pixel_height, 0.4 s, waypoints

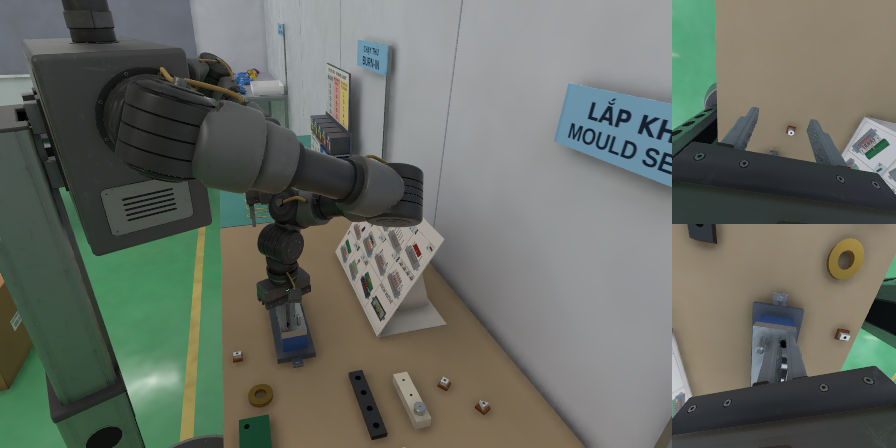R -114 636 732, 0 100 0, -81 0 -59, 9. L -217 585 1139, 0 100 0, 97 0 25, 68. Base. Camera 728, 0 46 89, 100 0 0

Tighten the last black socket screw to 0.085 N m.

R286320092499596501492 L266220143500500500500
